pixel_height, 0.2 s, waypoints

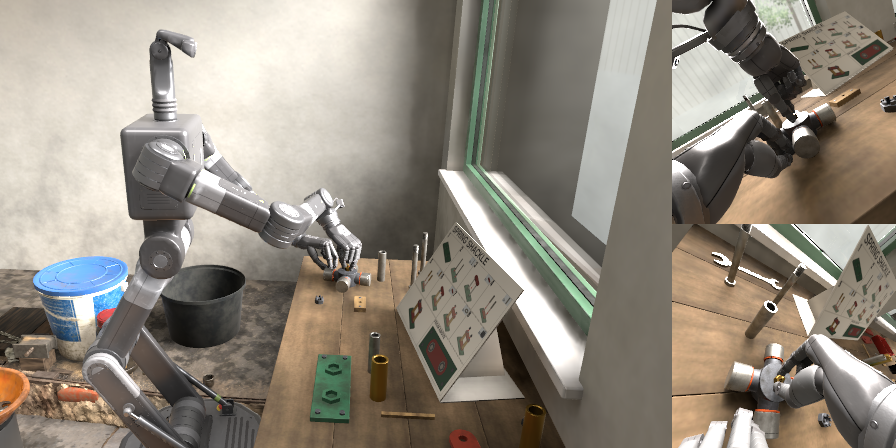R 57 680 1549, 0 100 -1, 86 -1 -51, 2, tips 14 33 124, 16 55 126, 7 45 63, -10 43 56, -22 42 51. L 0 715 1601, 46 83 -32, -83 53 19, 0, tips 14 -41 124, 23 -49 125, 6 -50 125, -10 -41 60, -21 -40 54. Base. Camera 739, 1 33 94, 100 -3 0

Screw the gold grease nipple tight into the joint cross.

R348266055500500501498t500500500m500500500r500499500l501500501 L329268024500500500500t499496499i500501499m500501500r500500500l500500500
